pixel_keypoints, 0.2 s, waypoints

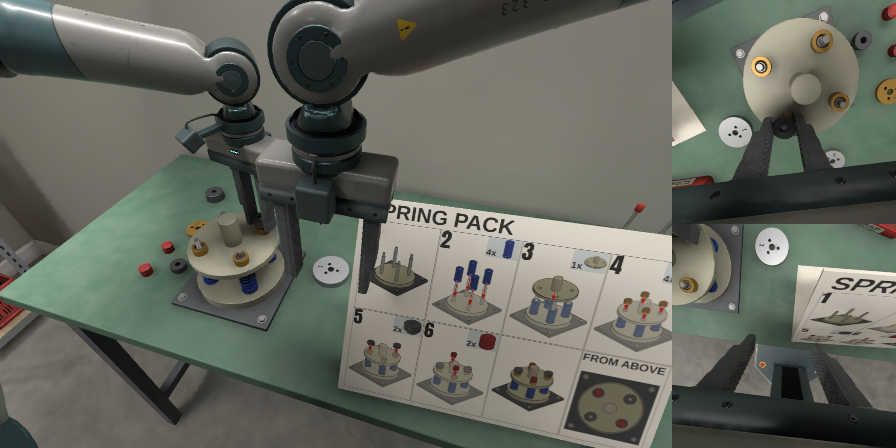R -8 62 408, 0 75 67, 96 19 -22, 80. L -139 -8 595, 0 75 66, -87 -33 37, 30. Base. Head 17 41. Camera 524, 0 -75 -66

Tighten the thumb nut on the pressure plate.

R491458500 L413408501411484505438501496 B500500500
